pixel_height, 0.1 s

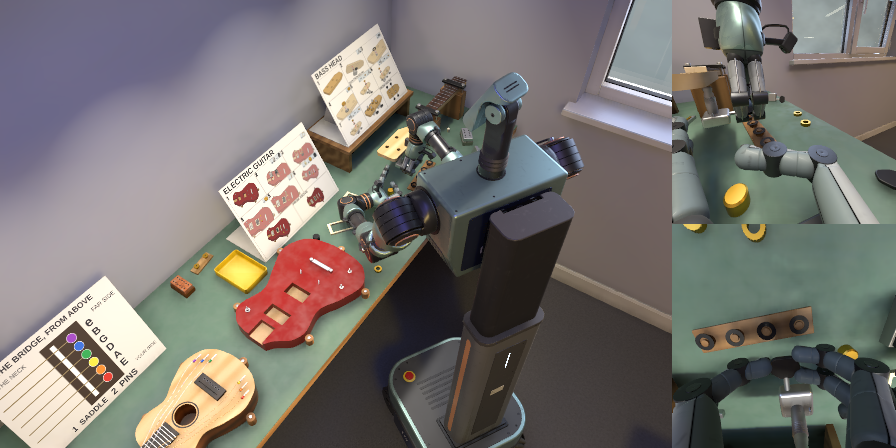R 207 1433 1546, -5 100 5, -63 1 -78, 19, tips 0 -20 129, 12 15 130, -12 17 130. L 165 1424 1452, 87 5 49, 48 11 -87, 55, tips 0 -28 107, 12 -100 131, -12 -100 131. Base. Camera 1497, -4 74 67, 100 6 0

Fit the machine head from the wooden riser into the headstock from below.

R410167066500500500485t500510495i500493497m500490495 L403185073500500500501t500500500i500500500m500500500 B500500500
